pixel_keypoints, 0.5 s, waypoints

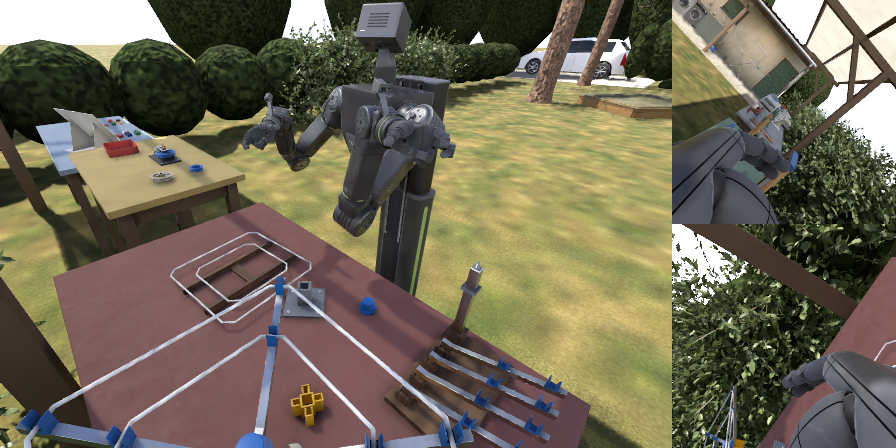R -212 -251 876, 39 39 -84, -84 52 -14, 81, tips 13 -11 103, 20 89 104, 5 90 105, -8 34 56, -18 33 51. L 123 -120 469, -30 47 -83, -95 -19 24, 70, tips 13 3 104, 20 -78 105, 5 -82 105, -9 -33 56, -18 -33 50. Base. Camera 641, 1 -86 -52

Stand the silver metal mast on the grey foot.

R418359499440355499410380499t500500500i500500500m500500500r500500499l500500500 L631436510612467505654480517t500484500i500514500m500515500r500500500l501501501
